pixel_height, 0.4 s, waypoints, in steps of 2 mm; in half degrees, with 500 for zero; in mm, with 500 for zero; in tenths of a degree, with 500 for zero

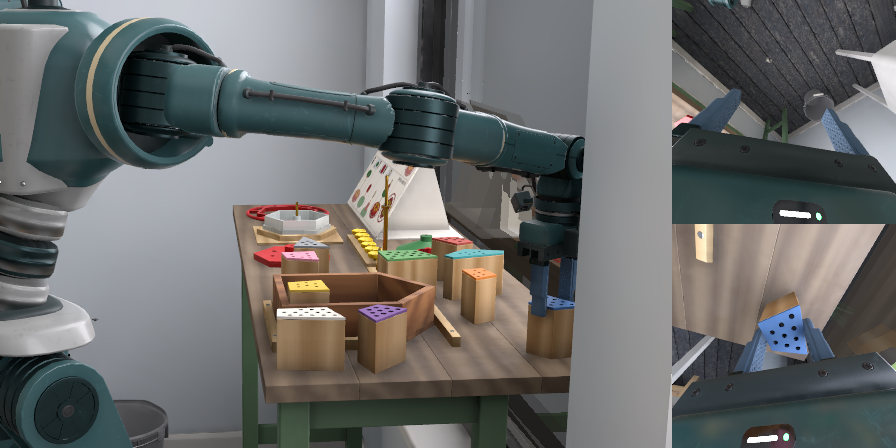R 310 392 1386, -1 100 0, 77 0 64, 48. L -538 200 1912, 0 100 0, -71 0 70, 110. Base. Camera 1305, 0 20 98, 100 -1 0

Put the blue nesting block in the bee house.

R552299459500500500484 B500500500
